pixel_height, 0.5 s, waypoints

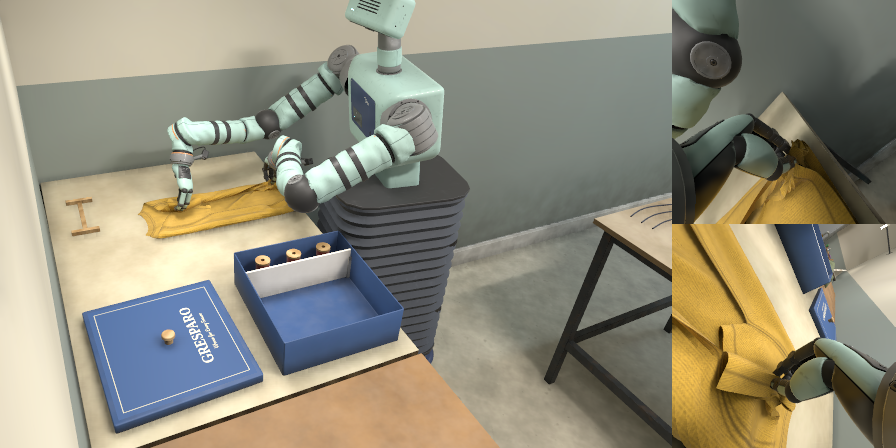R -369 889 1390, -30 95 -9, 41 4 -91, 0, tips 15 36 103, 19 47 105, 4 47 105. L -127 898 1585, -7 99 12, 50 14 -86, 0, tips 13 -35 103, 16 -48 105, 3 -47 105. Base. Camera 923, 5 55 83, 100 -8 0

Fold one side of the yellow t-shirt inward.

R179207030500498500500t500516493i498486494m500494497 L271180023500500500501t502484493i500513494m501506497 B500500500
